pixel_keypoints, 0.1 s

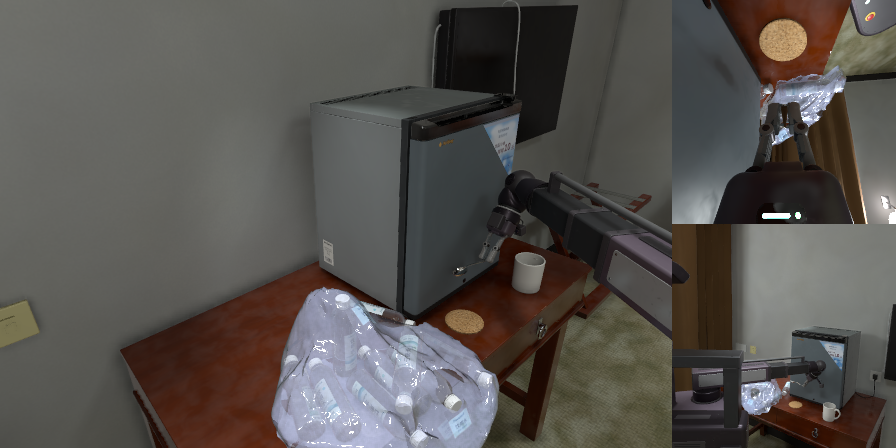R 378 81 1080, -41 91 5, 61 32 -73, 8. Camera 1488, -4 -90 -43

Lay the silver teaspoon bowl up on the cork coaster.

R668496511644558507652562513
